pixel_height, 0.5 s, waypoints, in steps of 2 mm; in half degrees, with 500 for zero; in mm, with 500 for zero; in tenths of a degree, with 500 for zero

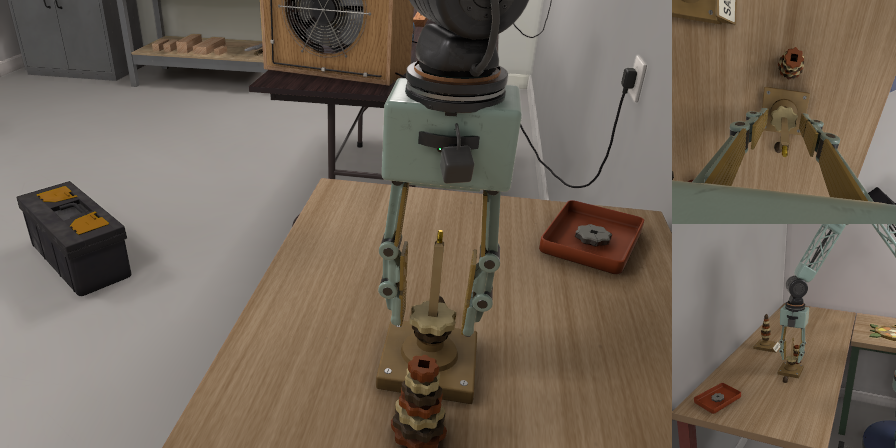R 107 416 551, 0 100 0, -97 0 23, 64. Base. Camera 1323, 0 49 87, 100 0 0

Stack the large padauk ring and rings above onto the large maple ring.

R433303457500500500513
